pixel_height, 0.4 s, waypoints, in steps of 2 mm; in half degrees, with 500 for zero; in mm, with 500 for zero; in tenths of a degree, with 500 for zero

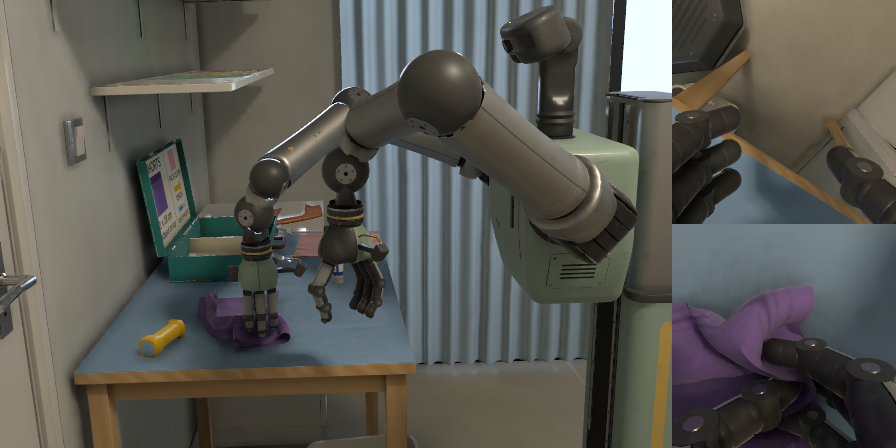R -166 534 1323, 0 100 2, 16 2 -99, 0, tips 0 1 139, 23 -3 141, 0 17 148, -23 -4 141. L 2 419 1109, -3 100 0, -82 -3 -57, 54, tips 0 37 145, 23 -35 147, 0 -35 147, -23 -35 147. Base. Camera 1352, -1 24 97, 100 3 0

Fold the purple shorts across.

R259313420502500499501t500517488i500497498m500475490r500496499 L344307466500500500499t500500500i500500500m500500500r500500500 B500500500
